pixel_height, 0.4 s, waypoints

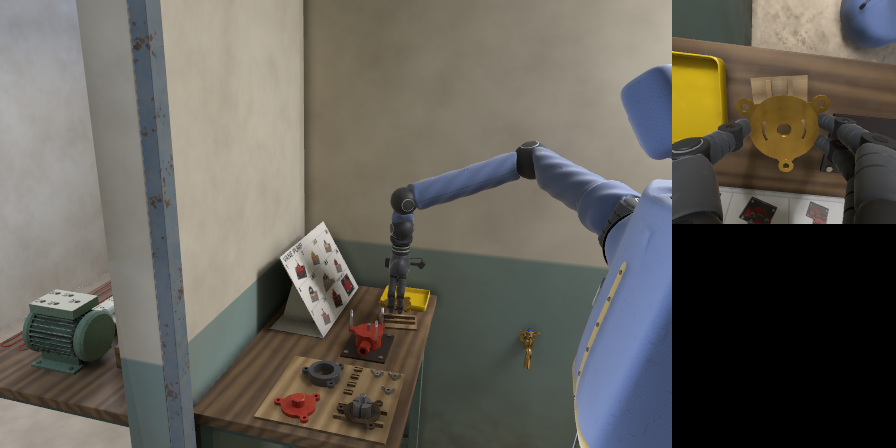R 222 798 1653, -1 100 -1, -24 -1 -97, 83, tips 0 -54 177, 15 51 178, -15 51 178. Base. Camera 882, 0 30 95, 100 -1 0

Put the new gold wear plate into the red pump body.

R389288151501506499485t500518498i500485499m500485498
